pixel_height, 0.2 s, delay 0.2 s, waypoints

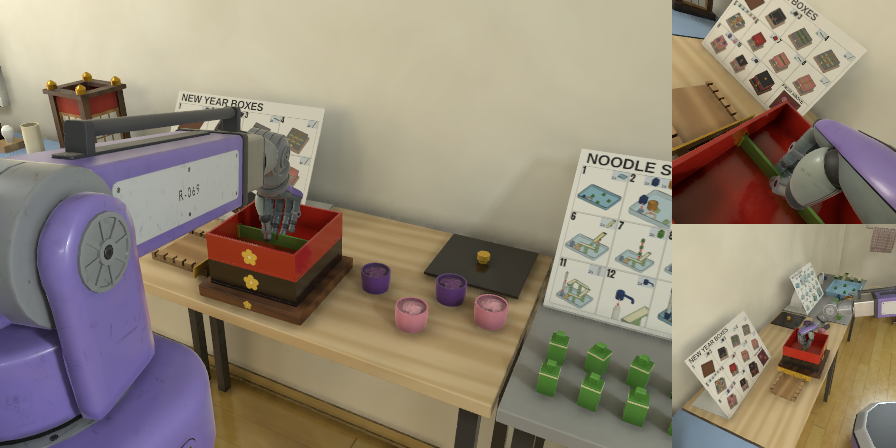R -131 512 978, -10 99 -2, 19 4 98, 0, tips 16 39 123, 20 54 121, 7 51 122, -12 48 118, -28 51 106. Base. Camera 619, 0 45 89, 100 0 0

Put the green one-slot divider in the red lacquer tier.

R268230108500500500502t500497499i500502500m500501500r500502500l499503501 B500500500
